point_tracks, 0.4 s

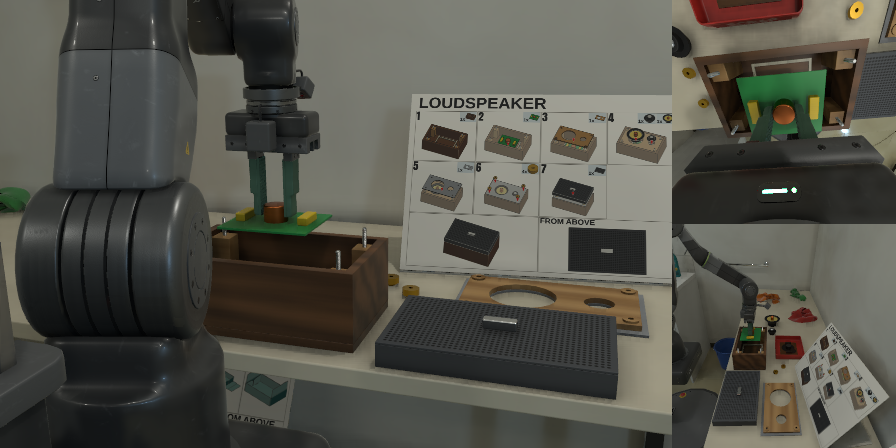R -78 -24 963, 2 97 26, 94 7 -32, 30. Base. Camera 381, -1 -97 -26
0: (270.9, 111.4, 0.931)
1: (256.6, 203.5, 0.971)
2: (292.5, 206.0, 0.954)
base: (0.000, 0.000, 0.000)

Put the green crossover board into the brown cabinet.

0: (272.1, 159.8, 0.948)
1: (268.5, 249.5, 0.982)
2: (282.6, 250.8, 0.975)
